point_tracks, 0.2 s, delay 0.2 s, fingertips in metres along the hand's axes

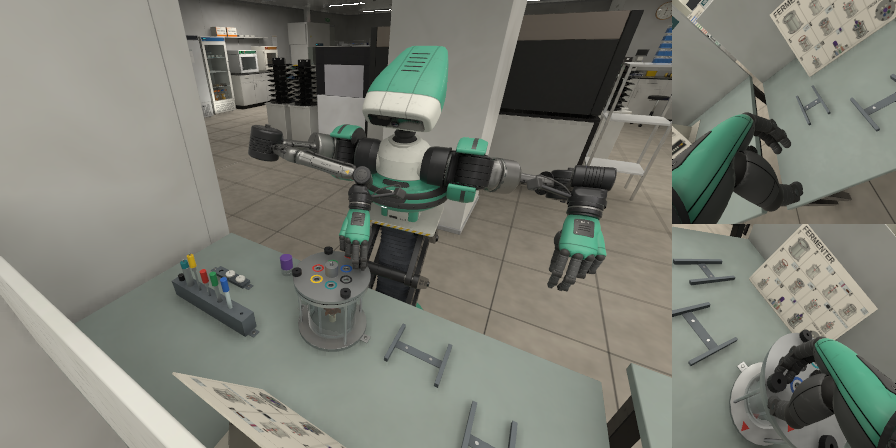R 67 98 823, 0 87 50, -20 49 -85, 26, tips 17 28 124, 25 70 126, 7 68 125, -10 41 66, -21 39 59. L 484 114 668, 0 86 51, 45 -45 77, 46, tips 15 -16 124, 24 -77 125, 6 -77 125, -10 -40 66, -22 -39 60. Base. Camera 703, -1 -86 -51
0: (361.4, 220.7, 0.763)
1: (360.6, 254.3, 0.842)
2: (358.3, 264.3, 0.803)
3 thumb: (0.017, 0.028, 0.124)
4 index: (0.025, 0.070, 0.126)
5 middle: (0.007, 0.068, 0.125)
6 ring: (-0.010, 0.041, 0.066)
7 little: (-0.021, 0.039, 0.059)
10: (576.6, 228.1, 0.607)
11: (552.9, 266.0, 0.694)
12: (556.1, 283.5, 0.643)
13 thumb: (0.015, -0.016, 0.124)
14 index: (0.024, -0.077, 0.125)
15 middle: (0.006, -0.077, 0.125)
16 ring: (-0.010, -0.040, 0.066)
17 little: (-0.022, -0.039, 0.060)
base: (0.000, 0.000, 0.000)

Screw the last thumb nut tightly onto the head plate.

0: (367.0, 225.6, 0.744)
1: (365.8, 259.5, 0.823)
2: (363.7, 269.7, 0.786)
3 thumb: (0.016, 0.027, 0.124)
4 index: (0.024, 0.066, 0.125)
5 middle: (0.007, 0.066, 0.125)
10: (574.7, 227.2, 0.608)
11: (551.5, 265.3, 0.694)
12: (554.6, 282.7, 0.643)
13 thumb: (0.015, -0.017, 0.124)
16 ring: (-0.010, -0.041, 0.066)
17 little: (-0.021, -0.039, 0.060)
base: (0.000, -0.001, -0.002)
